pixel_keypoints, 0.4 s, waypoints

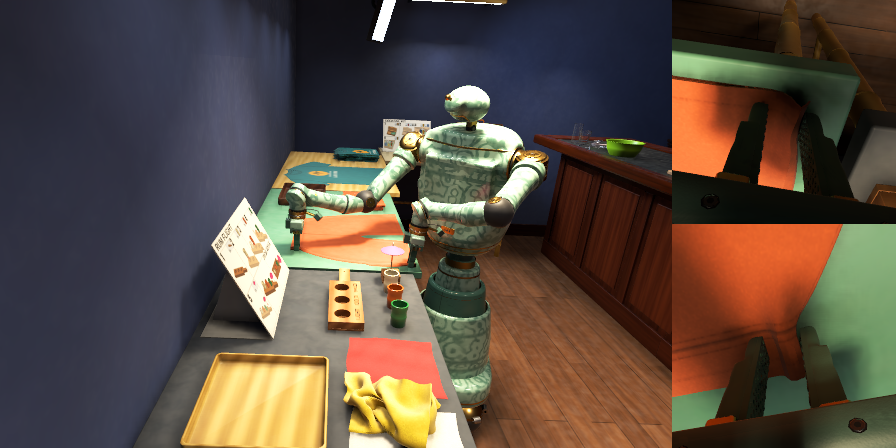R -154 88 1759, -4 94 33, -1 33 -94, 25. L 278 143 1659, -15 93 35, -10 34 -94, 25. Base. Camera 691, 4 -94 -33

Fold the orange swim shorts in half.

R461489504461530501460534508 L580512505574558508573553500 B500500500
